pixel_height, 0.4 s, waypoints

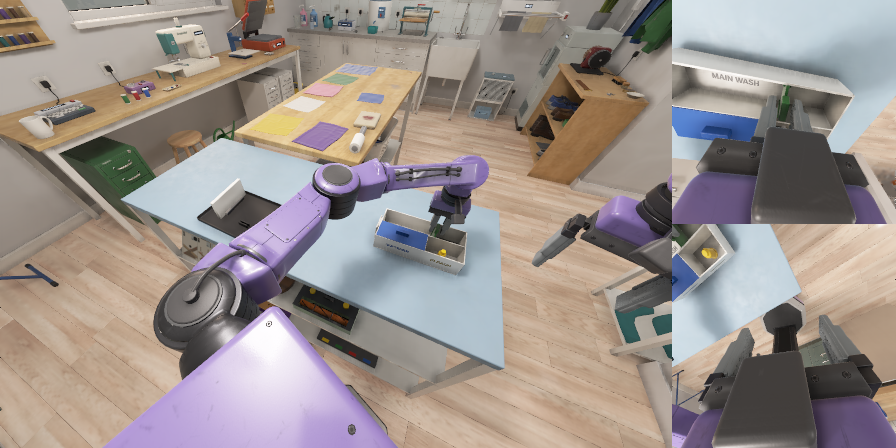R 368 303 164, 0 100 0, 71 0 -70, 94. L 316 529 456, 0 100 0, 91 0 -41, 23. Base. Head 45 48. Camera 603, 0 75 67, 100 0 0

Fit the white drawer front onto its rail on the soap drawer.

R581277299 L438219108 B500500500
